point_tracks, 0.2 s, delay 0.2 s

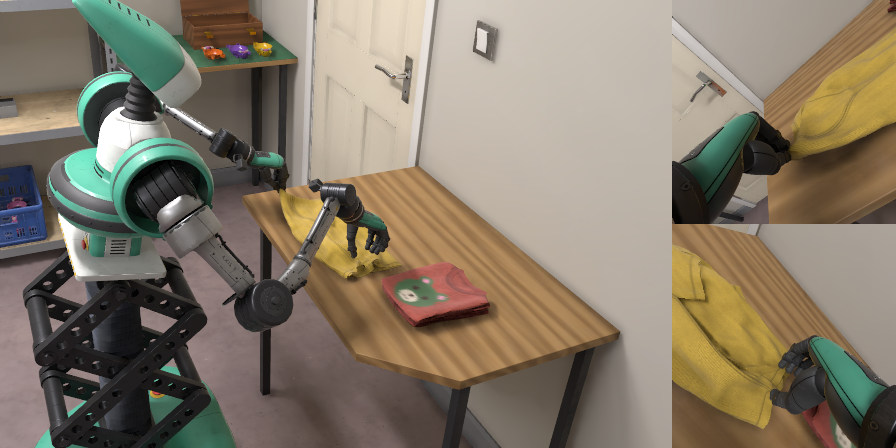R 65 63 1822, -5 86 51, 75 -30 58, 34, tips 15 22 124, 21 71 125, 4 71 125, -12 72 122, -27 74 109. L -157 -99 2082, 23 77 60, -91 39 -15, 0, tips 13 -45 123, 22 -52 126, 3 -45 123, -13 -47 122, -28 -49 110. Base. Camera 1799, 5 -86 -51
0: (364.4, 206.1, 1.761)
1: (353.0, 252.1, 1.806)
2: (369.1, 245.0, 1.838)
3: (0.015, 0.022, 0.124)
4: (0.021, 0.071, 0.125)
5: (0.004, 0.071, 0.125)
6: (-0.012, 0.072, 0.122)
7: (-0.027, 0.074, 0.109)
10: (267.4, 153.1, 2.010)
11: (276.1, 189.4, 2.080)
12: (282.6, 186.8, 2.083)
13: (0.013, -0.045, 0.123)
14: (0.022, -0.052, 0.126)
15: (0.003, -0.045, 0.123)
16: (-0.013, -0.047, 0.122)
17: (-0.028, -0.049, 0.110)
base: (0.000, 0.000, 0.000)

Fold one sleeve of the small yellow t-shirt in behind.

0: (366.0, 201.8, 1.750)
1: (356.7, 249.2, 1.791)
2: (368.4, 239.8, 1.831)
4: (0.021, 0.072, 0.125)
5: (0.004, 0.072, 0.125)
6: (-0.012, 0.072, 0.121)
10: (267.3, 153.1, 2.009)
11: (276.0, 189.4, 2.080)
12: (282.6, 186.8, 2.083)
13: (0.021, -0.085, 0.097)
14: (0.018, -0.024, 0.112)
15: (0.005, -0.036, 0.119)
17: (-0.027, -0.049, 0.110)
